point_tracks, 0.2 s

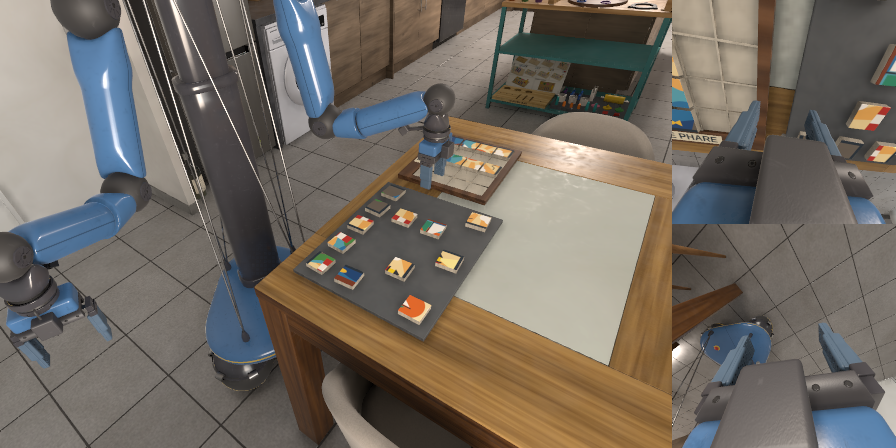R -474 220 730, 8 77 64, -87 37 -33, 94. L 268 -130 1112, 8 76 64, -63 54 -56, 66. Base. Camera 1452, -8 -77 -64
0: (38.7, 301.3, 0.654)
1: (108.0, 329.4, 0.749)
2: (40.0, 358.6, 0.711)
10: (435.0, 137.2, 1.035)
11: (423.9, 183.7, 1.088)
12: (439.2, 169.0, 1.136)
base: (0.000, 0.000, 0.000)

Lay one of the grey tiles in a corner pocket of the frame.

0: (38.6, 301.3, 0.654)
1: (107.9, 329.3, 0.749)
2: (40.0, 358.5, 0.712)
10: (414.5, 143.5, 1.021)
11: (403.8, 190.3, 1.073)
12: (420.5, 175.6, 1.121)
